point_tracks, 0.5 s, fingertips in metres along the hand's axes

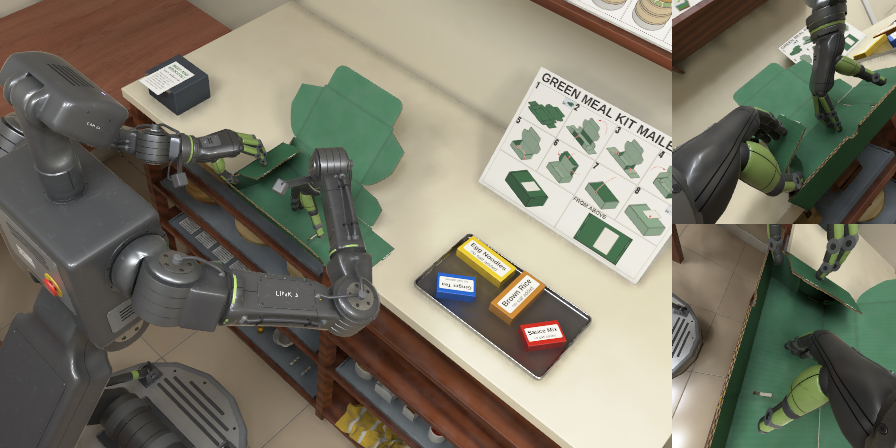R -61 -11 1588, 7 79 61, -47 -52 72, 96, tips 15 -12 123, 21 106 124, 4 106 125, -13 107 121, -28 104 102. L -197 -119 1605, 44 44 78, -82 55 15, 58, tips 18 -13 125, 20 -85 125, 4 -87 125, -13 -89 122, -28 -91 109. Base. Camera 2084, 5 -65 -76
0: (302.0, 172.8, 1.515)
1: (319.1, 231.9, 1.546)
2: (295.9, 205.0, 1.630)
3 thumb: (0.015, -0.012, 0.123)
4 index: (0.021, 0.106, 0.124)
5 middle: (0.004, 0.106, 0.125)
6 ring: (-0.013, 0.107, 0.121)
7 little: (-0.028, 0.104, 0.102)
10: (215.8, 140.6, 1.512)
11: (232.5, 179.2, 1.611)
12: (260.7, 159.5, 1.599)
13 thumb: (0.018, -0.013, 0.125)
14 index: (0.020, -0.085, 0.125)
15 middle: (0.004, -0.087, 0.125)
16 ring: (-0.013, -0.089, 0.122)
17 little: (-0.028, -0.091, 0.109)
base: (0.000, 0.000, 0.000)

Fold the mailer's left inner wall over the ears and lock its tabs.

0: (301.7, 174.8, 1.522)
1: (318.9, 234.0, 1.550)
2: (295.9, 208.3, 1.635)
3 thumb: (0.015, -0.011, 0.123)
5 middle: (0.003, 0.115, 0.124)
6 ring: (-0.013, 0.106, 0.122)
10: (216.3, 140.7, 1.512)
11: (229.5, 181.5, 1.613)
12: (264.3, 157.5, 1.599)
13 thumb: (0.015, 0.000, 0.124)
14 index: (0.021, -0.091, 0.125)
15 middle: (0.004, -0.092, 0.125)
16 ring: (-0.013, -0.092, 0.122)
17 little: (-0.028, -0.093, 0.108)
